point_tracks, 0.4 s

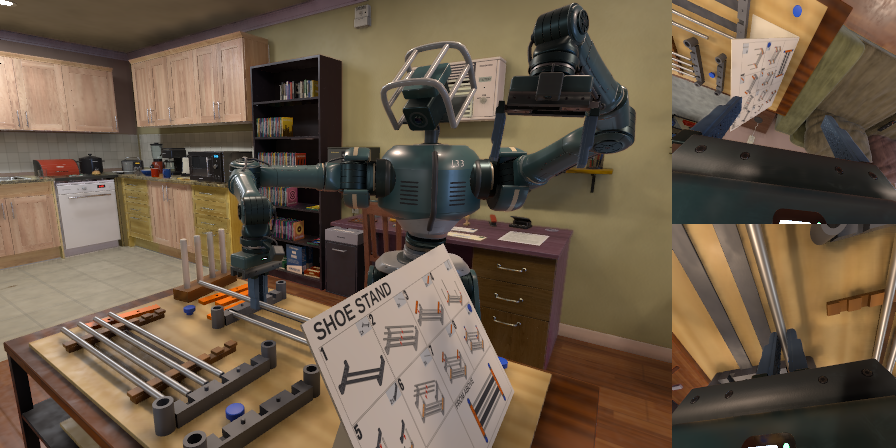R -175 176 862, -1 98 20, -59 16 -79, 11. L 312 -107 594, -21 97 -7, 88 16 -44, 110. Base. Camera 436, 0 -98 -20
0: (255.8, 249.5, 0.838)
1: (262.7, 298.8, 0.874)
2: (252.4, 303.2, 0.849)
10: (549.4, 81.2, 0.603)
11: (584.9, 158.1, 0.566)
12: (491.5, 151.2, 0.623)
base: (0.000, 0.000, 0.000)

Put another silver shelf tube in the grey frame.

0: (306.5, 255.3, 0.843)
1: (310.2, 304.7, 0.875)
2: (304.5, 307.7, 0.859)
10: (549.5, 81.1, 0.603)
11: (585.0, 158.0, 0.566)
12: (491.6, 151.1, 0.623)
